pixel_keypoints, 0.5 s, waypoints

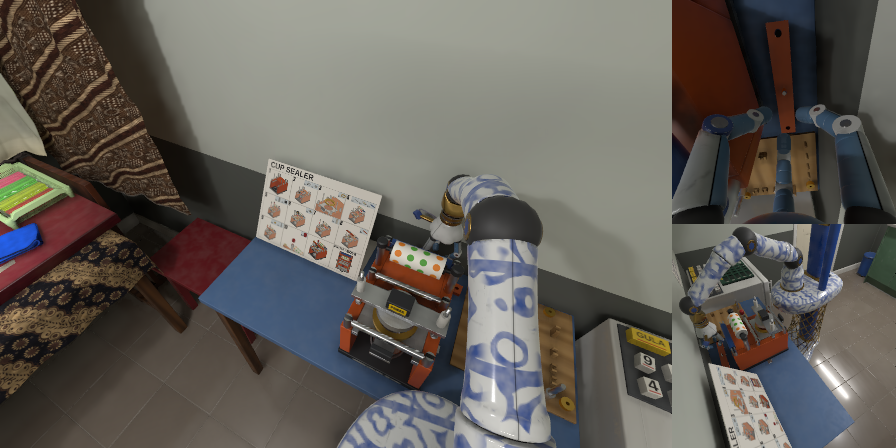R 309 90 900, 0 70 72, 92 -28 27, 33, tips 0 -24 146, 21 12 146, -21 12 147. Base. Camera 1605, 0 -69 -72

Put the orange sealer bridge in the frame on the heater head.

R604526558588565555599559552t500500500i500500500m500500500 B500500500
